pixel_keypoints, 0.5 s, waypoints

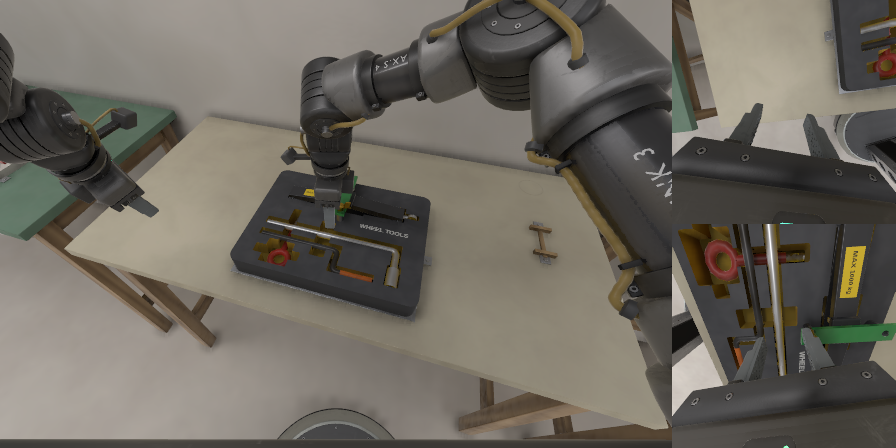R -10 -25 639, 1 63 77, 11 -77 63, 50. L -360 -47 526, -6 31 95, 74 65 -16, 58. Base. Head 0 50. Camera 596, 0 -64 -77

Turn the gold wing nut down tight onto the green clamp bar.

R511406532514488525506452529 L254411502 B500500500
